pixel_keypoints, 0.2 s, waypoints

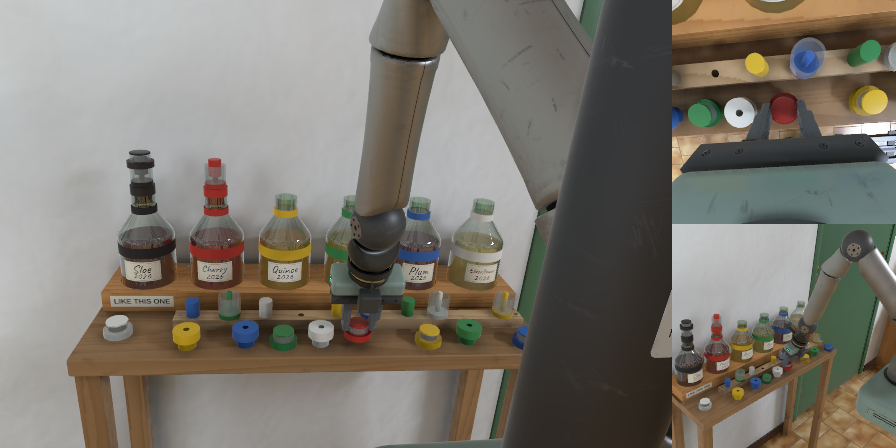R 39 166 831, -9 75 65, 99 2 12, 34. Base. Camera 1228, 6 -93 -35

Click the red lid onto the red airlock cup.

R526534485503612487531611486 B500500500
